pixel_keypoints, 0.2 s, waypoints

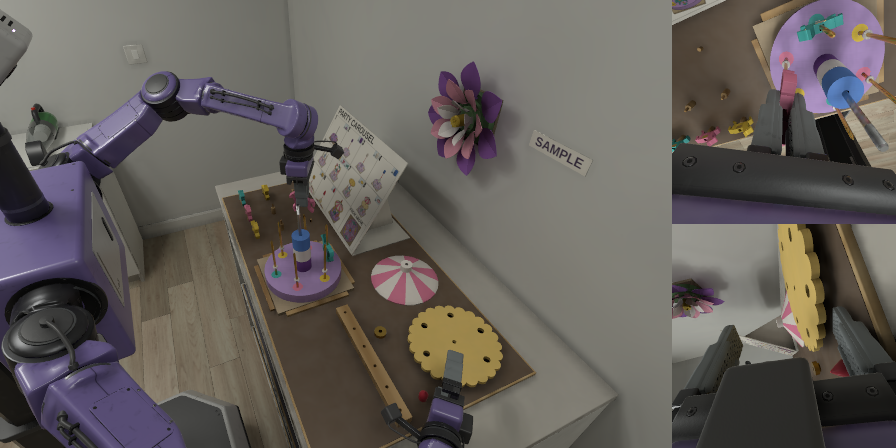R 217 293 728, 35 -44 83, -6 87 49, 94. L -83 -61 954, 1 78 63, -11 62 -77, 11. Camera 755, -1 -78 -63

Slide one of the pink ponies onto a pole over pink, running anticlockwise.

R603808500618694501605754500 L464409512466474515468468506
